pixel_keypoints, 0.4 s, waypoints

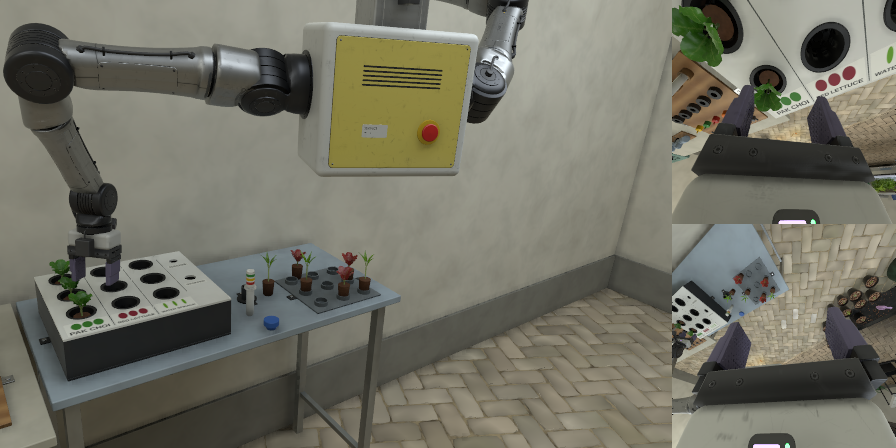R 181 -536 1586, -7 94 33, 96 -3 29, 94. L -529 114 1161, -8 97 23, 99 11 -10, 67. Base. Camera 706, 7 -94 -33

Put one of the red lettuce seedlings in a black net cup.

R563168500 L323484587342558589305553585 B500500500
